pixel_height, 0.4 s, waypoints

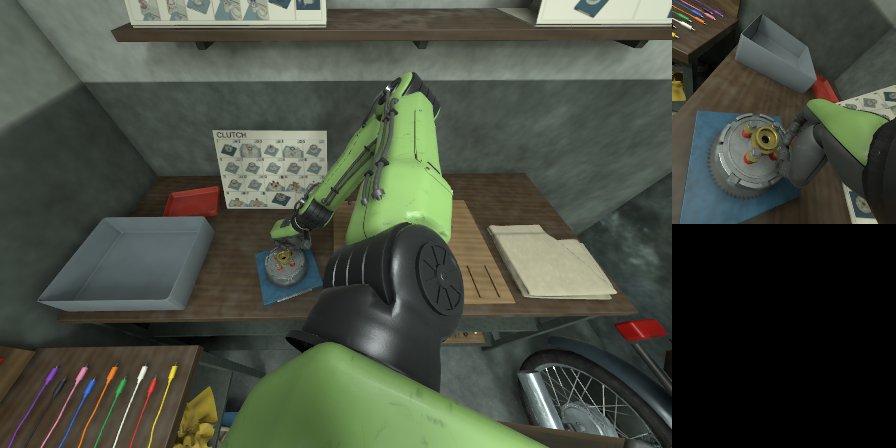R -151 607 374, 0 100 -1, -96 1 27, 0, tips 17 35 106, 19 56 108, 6 44 64, -10 42 56. Base. Head -66 52. Camera 703, 0 79 61, 100 0 0

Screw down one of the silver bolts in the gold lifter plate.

R288248096496529493500t501506497i501492496m500500499r500500500 B500500500
